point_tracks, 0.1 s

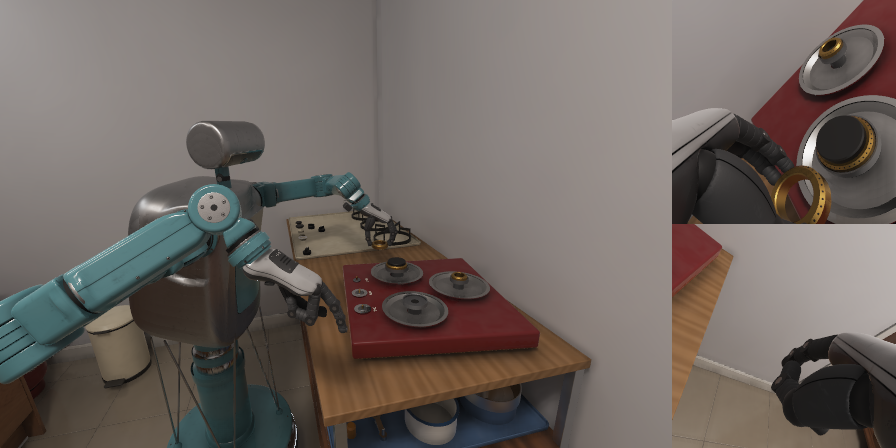R -54 165 490, 5 96 29, 97 2 -24, 0, tips 32 78 95, 29 110 121, 5 40 64. L 150 61 1064, 5 95 29, -100 3 5, 49, tips 15 -14 125, 21 -79 126, 4 -77 125. Base. Camera 529, -5 -96 -29
0: (293.5, 257.5, 0.456)
1: (294.5, 327.6, 0.492)
2: (306.5, 328.8, 0.488)
3: (0.032, 0.078, 0.095)
4: (0.029, 0.110, 0.121)
5: (0.005, 0.040, 0.064)
10: (378.7, 206.7, 1.029)
11: (368.8, 241.2, 1.066)
12: (389.3, 240.5, 1.062)
13: (0.015, -0.014, 0.125)
14: (0.021, -0.079, 0.126)
15: (0.004, -0.077, 0.125)
base: (0.000, 0.000, 0.000)

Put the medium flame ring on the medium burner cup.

0: (293.3, 257.5, 0.455)
1: (294.4, 327.5, 0.492)
2: (306.4, 328.7, 0.487)
10: (385.0, 210.3, 0.977)
11: (376.9, 246.1, 1.015)
12: (393.9, 246.1, 1.008)
13: (0.016, -0.029, 0.123)
14: (0.020, -0.068, 0.124)
15: (0.005, -0.072, 0.124)
